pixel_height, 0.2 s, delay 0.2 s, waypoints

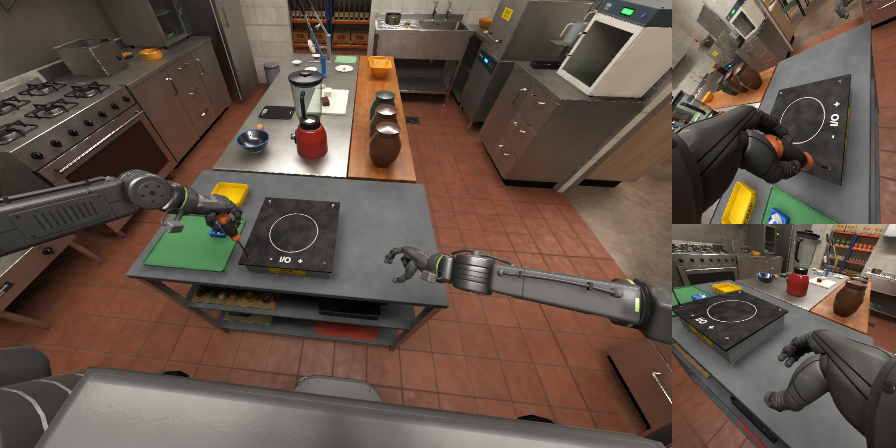R 152 546 276, -52 85 -8, -15 -1 99, 44, tips 12 11 104, 20 67 105, 5 68 105, -8 34 55, -18 33 50. L -284 469 365, -2 100 -2, -76 -3 -65, 24, tips 13 -20 104, 20 -55 105, 6 -58 105, -9 -36 47, -18 -35 43. Base. Head 6 52. Camera 719, 0 78 62, 100 0 0

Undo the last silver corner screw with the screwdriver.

R392269173500500500501t500500500i500500500m500500500r500500500l500500500 L229225249502438499486t500481495i499507498m500511496r501502500l501501501 B501500500
